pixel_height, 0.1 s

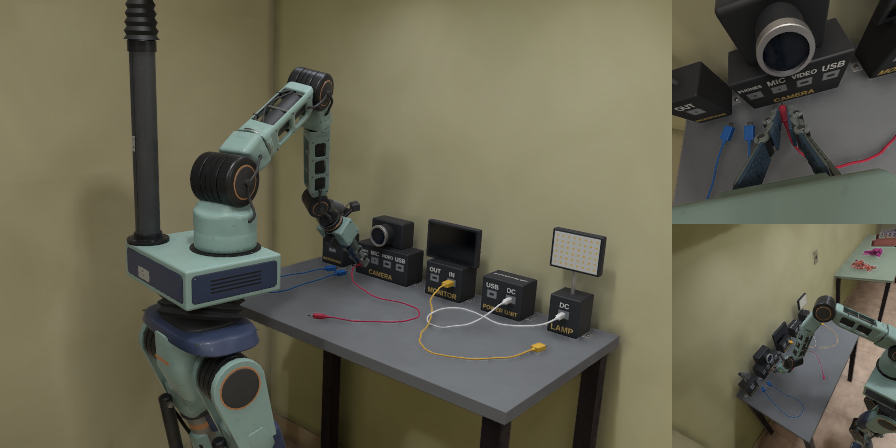R 92 615 2049, 47 72 51, 73 0 -68, 12. Base. Camera 687, 1 24 97, 100 -3 0

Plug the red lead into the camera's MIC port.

R360258072500500500488 B500500500
